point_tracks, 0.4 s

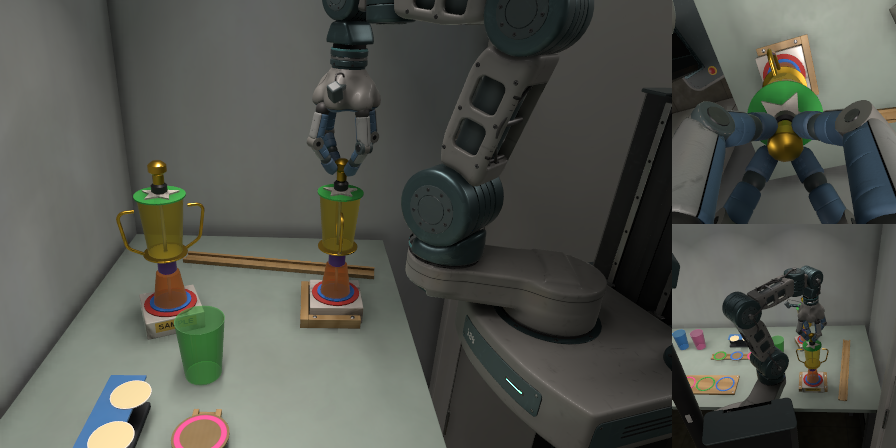R 12 -106 844, -5 91 41, -54 -37 76, 24, tips 0 -21 157, 23 0 157, 0 22 157, -21 0 157. Base. Camera 553, 5 -91 -41
0: (346.2, 90.9, 0.794)
1: (349.3, 165.5, 0.827)
2: (335.2, 158.4, 0.861)
3: (0.000, -0.021, 0.157)
4: (0.023, 0.000, 0.157)
5: (0.000, 0.022, 0.157)
6: (-0.021, 0.000, 0.157)
base: (0.000, 0.000, 0.000)

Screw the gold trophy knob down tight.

0: (346.1, 90.5, 0.794)
1: (340.0, 163.9, 0.830)
2: (344.4, 159.1, 0.856)
3: (0.000, -0.012, 0.153)
4: (0.008, 0.000, 0.150)
5: (0.000, 0.007, 0.150)
6: (-0.005, 0.000, 0.149)
